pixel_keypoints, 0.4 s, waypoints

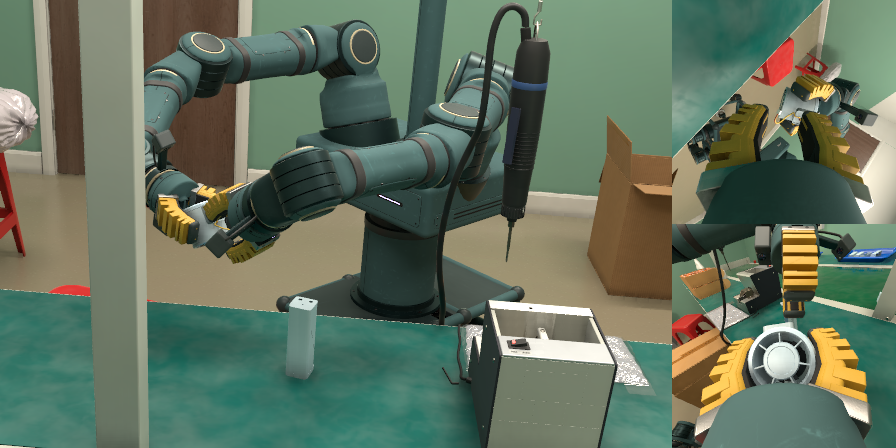R -173 0 1216, 70 47 -53, -68 25 -69, 51. L -139 7 1154, -54 27 80, -47 -88 -2, 35. Camera 615, 7 -92 -38

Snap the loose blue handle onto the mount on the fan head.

R324440501392491499358507504 L437470500387482503400536499
